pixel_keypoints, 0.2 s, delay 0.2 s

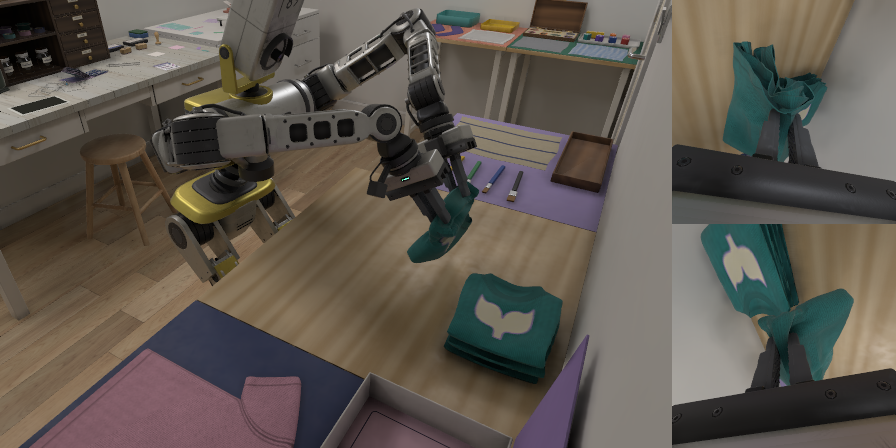R 188 -12 889, 56 75 36, -72 21 67, 11. L 246 -63 970, 32 95 -2, 69 -25 -68, 12. Base. Camera 660, 1 -83 -56

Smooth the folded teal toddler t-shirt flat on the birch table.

R569412497608487499596491495 L601367498628448499617455495 B500500500
